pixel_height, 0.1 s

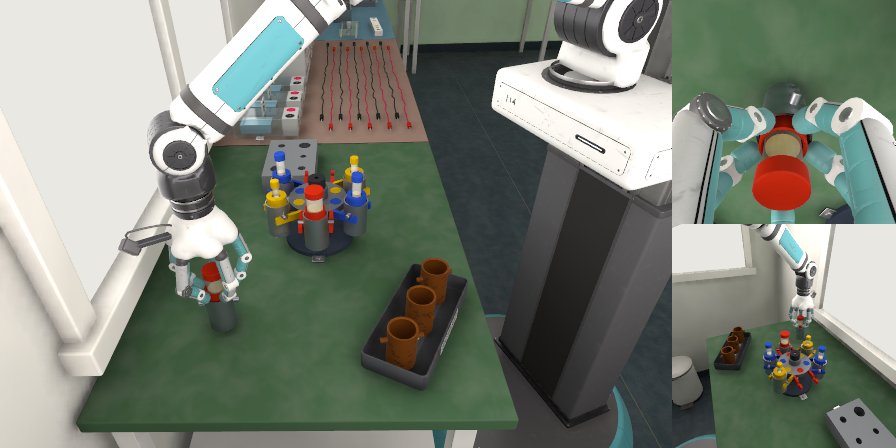R -209 527 566, 2 100 0, 46 -1 89, 35, tips 0 -25 145, 23 -7 145, 15 21 146, -16 21 146, -25 -8 146. Base. Camera 615, -2 59 81, 100 3 0

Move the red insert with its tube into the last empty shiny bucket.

R214285087500500500514t500490501i511497500m506508500r495508500l491497500 B500500500
